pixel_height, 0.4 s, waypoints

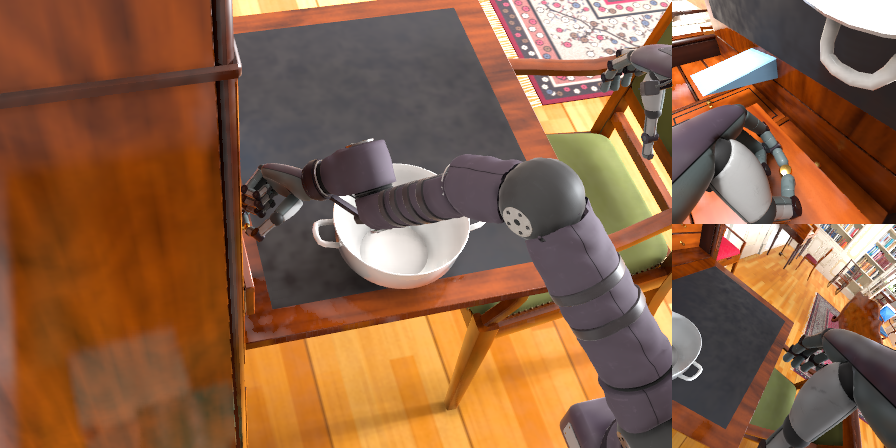R 492 934 872, 0 100 0, -25 0 97, 114, tips 15 -24 137, 21 109 141, 4 109 141, -13 110 136, -28 111 118. L -70 1204 829, -72 48 -51, 36 -37 -86, 1, tips 16 -29 122, 17 -53 123, 7 -36 67, -9 -35 59, -22 -34 53. Camera 1336, 6 82 58, 100 -7 0

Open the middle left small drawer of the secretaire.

R627116402500500500500 L281224131500500500499t501490496i502512494m500498499r499498499l499498499
